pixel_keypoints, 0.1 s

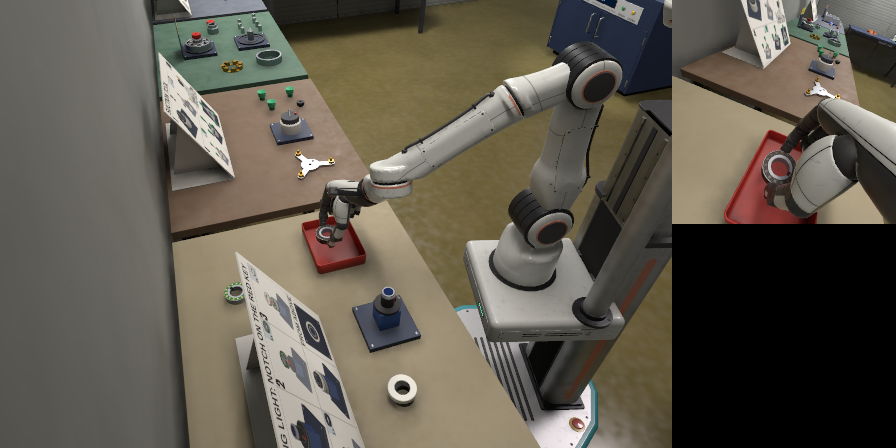R -20 18 1231, -29 77 56, -31 -63 71, 33, tips 22 30 177, 21 103 178, 9 64 89, -14 61 79, -31 59 72. Base. Camera 904, -2 -74 -67

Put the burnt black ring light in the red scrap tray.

R506464514494526518490512509t501511498i501489498m500500500r500500500l501499501 B500500500
